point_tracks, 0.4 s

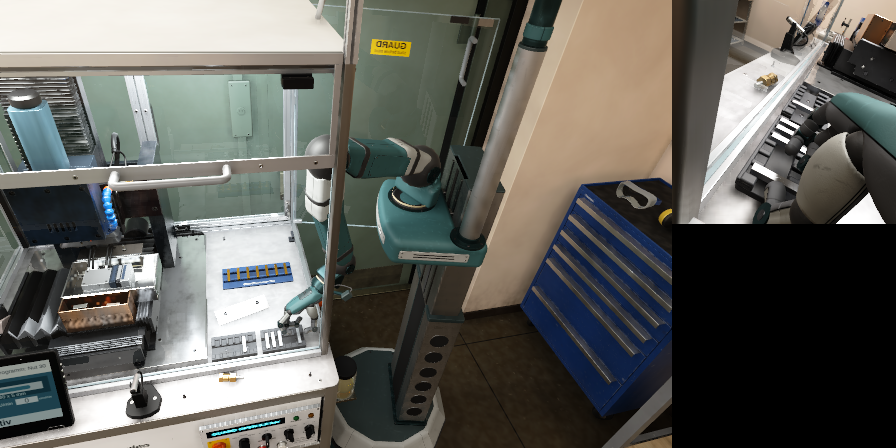R -106 307 1178, -10 96 25, -95 -1 -32, 19, tips 17 23 106, 17 71 108, 6 44 74. Base. Camera 1958, 7 -79 -62
0: (300.0, 293.9, 1.148)
1: (303.6, 333.5, 1.184)
2: (289.8, 334.5, 1.172)
3: (0.017, 0.023, 0.106)
4: (0.017, 0.071, 0.108)
5: (0.006, 0.044, 0.074)
base: (0.000, 0.000, 0.000)

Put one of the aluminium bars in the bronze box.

0: (300.6, 294.8, 1.149)
1: (304.2, 334.4, 1.184)
2: (290.4, 335.5, 1.172)
